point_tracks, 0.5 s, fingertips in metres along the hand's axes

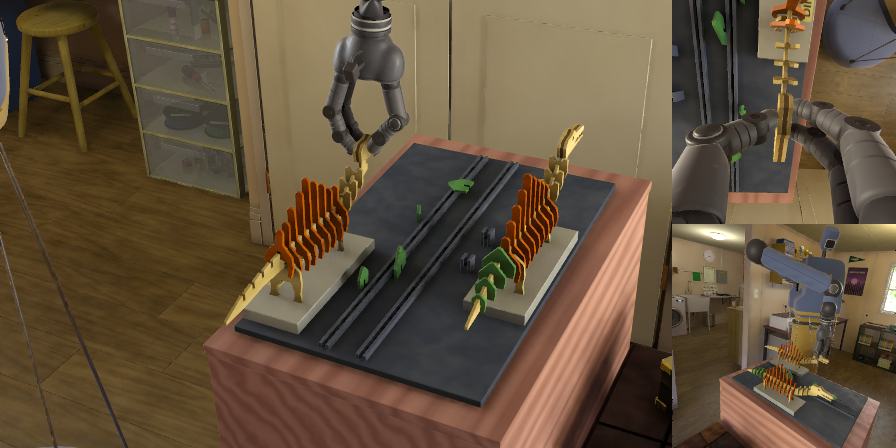R 46 -132 1647, -3 86 50, -90 -25 37, 8, tips 0 -16 176, 15 16 177, -15 14 178. Base. Camera 927, -5 -85 -53
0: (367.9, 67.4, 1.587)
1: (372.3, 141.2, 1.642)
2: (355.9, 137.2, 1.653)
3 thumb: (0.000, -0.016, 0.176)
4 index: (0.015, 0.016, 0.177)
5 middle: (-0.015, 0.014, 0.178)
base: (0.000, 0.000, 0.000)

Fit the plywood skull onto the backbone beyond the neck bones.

0: (366.1, 66.6, 1.579)
1: (369.3, 139.0, 1.639)
2: (357.8, 136.2, 1.647)
3 thumb: (0.000, 0.008, 0.163)
4 index: (0.015, -0.003, 0.169)
5 middle: (-0.015, -0.005, 0.169)
